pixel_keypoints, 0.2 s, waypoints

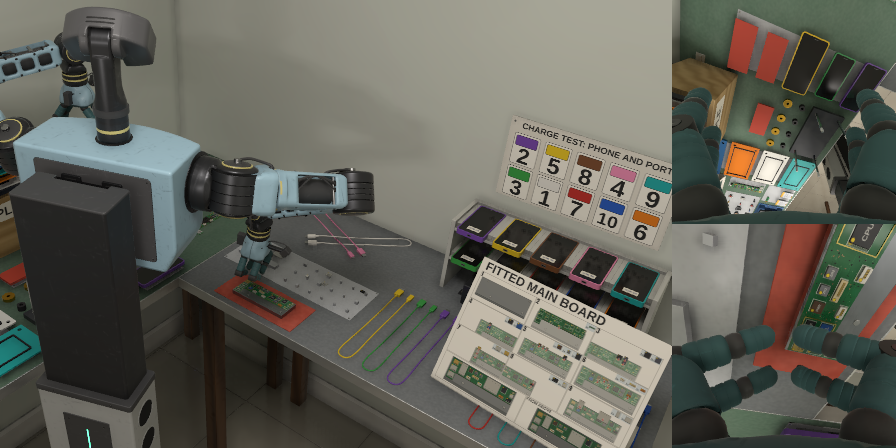R -217 138 1819, -16 82 55, -31 49 -81, 11, tips 19 -13 109, 19 14 109, -19 13 109, -19 -13 109. L -653 -237 1789, -7 84 53, 97 19 -18, 112, tips 19 66 131, 19 -66 131, -19 -66 131, -19 66 131. Base. Camera 1982, 7 -84 -53

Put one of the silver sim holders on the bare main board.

R433521502429572501426582500t500500500i500500500m500500500r500500500 L242296500 B500500500
